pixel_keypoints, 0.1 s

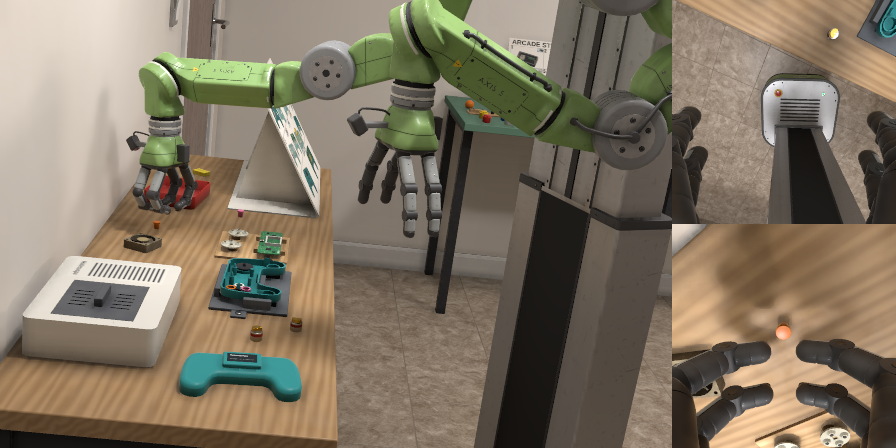R -323 -23 1761, -5 96 26, 50 -20 84, 17, tips 18 -16 131, 18 16 131, -18 16 130, -18 -16 130. L 86 -19 1306, -11 95 30, -38 -32 87, 126, tips 18 74 147, 18 -74 147, -18 -74 147, -18 74 147. Base. Camera 1380, 11 -95 -30

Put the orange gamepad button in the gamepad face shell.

R329399502322495501337488504t500500500i500500500m500500501r500500501 L571354500538456500584503500 B500500500
